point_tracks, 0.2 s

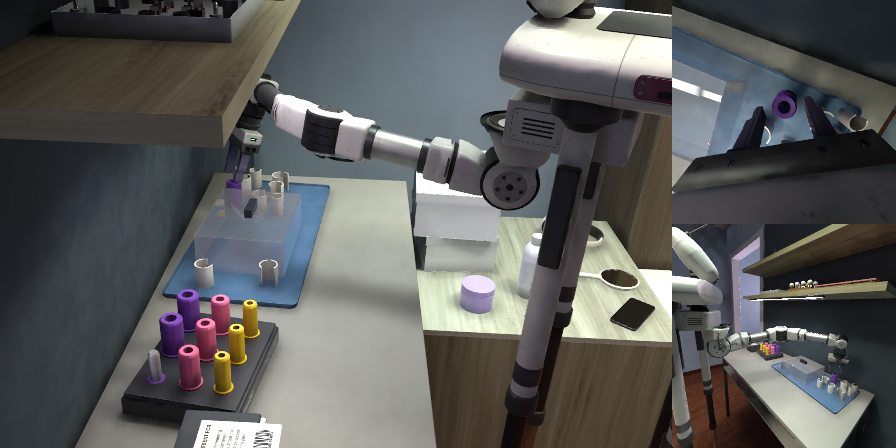R -254 -127 1705, -29 90 32, -48 -43 77, 54. Base. Camera 1555, 3 -89 -46
0: (244.9, 126.3, 1.666)
1: (238.6, 177.4, 1.677)
2: (227.7, 166.5, 1.733)
base: (0.000, 0.000, 0.000)

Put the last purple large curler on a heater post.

0: (244.5, 129.5, 1.669)
1: (238.2, 180.5, 1.679)
2: (227.3, 169.6, 1.736)
